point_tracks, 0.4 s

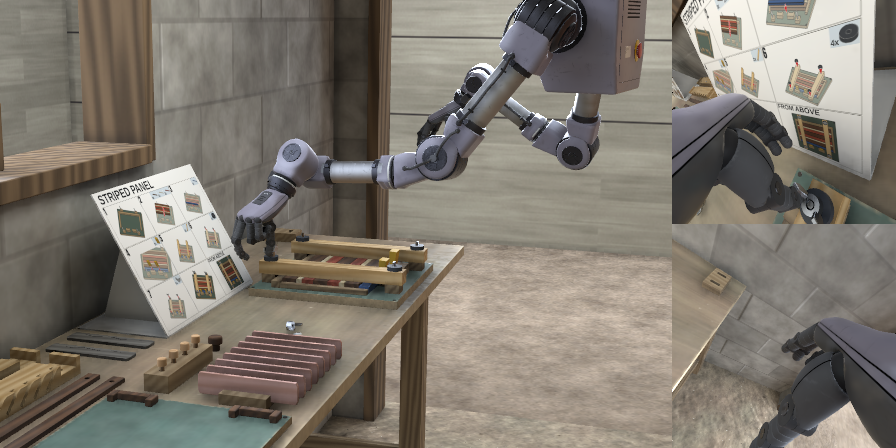R 286 -204 2797, -1 98 20, -89 -10 45, 96, tips 15 -12 123, 26 105 124, 5 106 125, -16 106 122, -40 102 103. L -177 60 2214, -1 98 20, 81 -12 58, 45, tips 10 -13 125, 23 -73 125, 5 -73 125, -11 -40 66, -27 -38 59. Base. Camera 597, 1 -98 -20
0: (440.7, 104.3, 2.773)
1: (459.4, 149.7, 2.771)
2: (419.9, 146.9, 2.823)
3: (0.015, -0.012, 0.123)
4: (0.026, 0.105, 0.124)
5: (0.005, 0.106, 0.125)
6: (-0.016, 0.106, 0.122)
7: (-0.040, 0.102, 0.103)
10: (252.7, 196.1, 2.190)
11: (265.9, 248.7, 2.233)
12: (240.4, 252.7, 2.196)
13: (0.010, -0.013, 0.125)
14: (0.023, -0.073, 0.125)
15: (0.005, -0.073, 0.125)
16: (-0.011, -0.040, 0.066)
17: (-0.027, -0.038, 0.059)
base: (0.000, 0.000, 0.000)

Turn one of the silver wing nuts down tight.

0: (440.6, 104.2, 2.773)
1: (459.3, 149.6, 2.771)
2: (419.8, 146.8, 2.823)
10: (251.3, 192.5, 2.203)
11: (261.5, 245.2, 2.245)
12: (241.2, 248.5, 2.210)
13: (0.017, -0.024, 0.124)
16: (-0.012, -0.040, 0.065)
